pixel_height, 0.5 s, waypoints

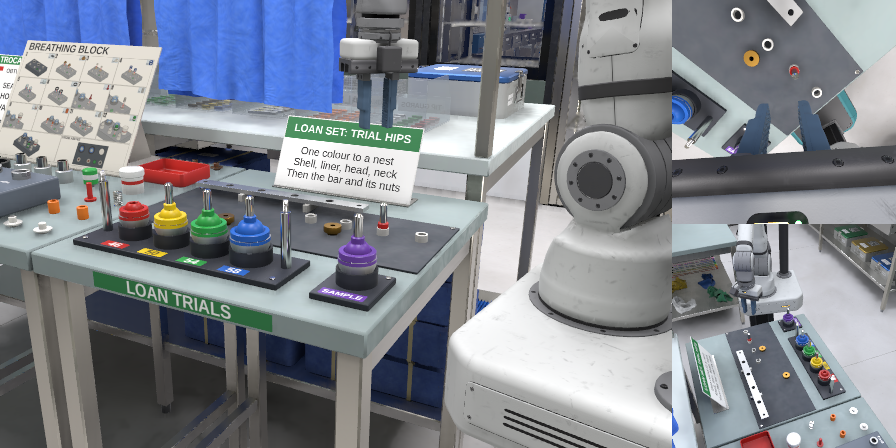R 65 170 1003, -1 100 0, 92 0 38, 28. Camera 359, 1 32 95, 100 -2 0

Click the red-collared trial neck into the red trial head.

R384196064500500499500
